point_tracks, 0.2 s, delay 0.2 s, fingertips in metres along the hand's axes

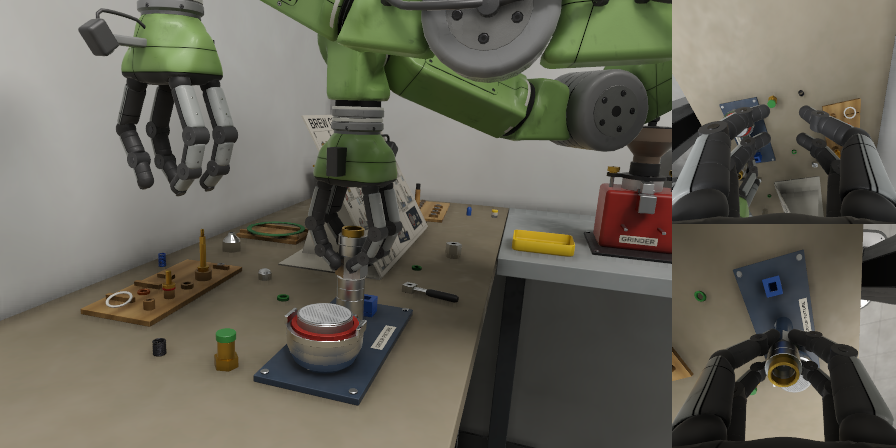R 20 40 634, -3 98 22, 85 14 -51, 8, tips 19 -11 145, 18 12 145, -18 11 145, -18 -12 145. L -159 -48 523, -3 97 22, -84 -15 52, 32, tips 18 24 146, 18 -24 147, -18 -24 146, -18 24 147. Base. Camera 287, 3 -97 -22
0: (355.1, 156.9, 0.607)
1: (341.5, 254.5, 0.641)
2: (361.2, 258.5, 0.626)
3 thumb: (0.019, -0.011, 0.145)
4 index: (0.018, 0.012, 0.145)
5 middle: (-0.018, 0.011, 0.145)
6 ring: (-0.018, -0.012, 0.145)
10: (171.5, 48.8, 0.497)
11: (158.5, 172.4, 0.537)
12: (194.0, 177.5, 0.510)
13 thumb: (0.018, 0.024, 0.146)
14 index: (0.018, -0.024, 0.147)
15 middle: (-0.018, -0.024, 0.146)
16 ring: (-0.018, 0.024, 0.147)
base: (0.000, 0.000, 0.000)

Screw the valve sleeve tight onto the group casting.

0: (354.7, 156.6, 0.607)
1: (344.6, 254.5, 0.640)
2: (357.7, 257.8, 0.628)
3 thumb: (0.017, 0.005, 0.136)
4 index: (0.021, -0.017, 0.129)
5 middle: (-0.015, -0.015, 0.130)
6 ring: (-0.015, 0.016, 0.129)
10: (171.4, 48.9, 0.497)
11: (158.4, 172.5, 0.537)
12: (193.8, 177.6, 0.510)
13 thumb: (0.019, 0.025, 0.147)
15 middle: (-0.018, -0.024, 0.147)
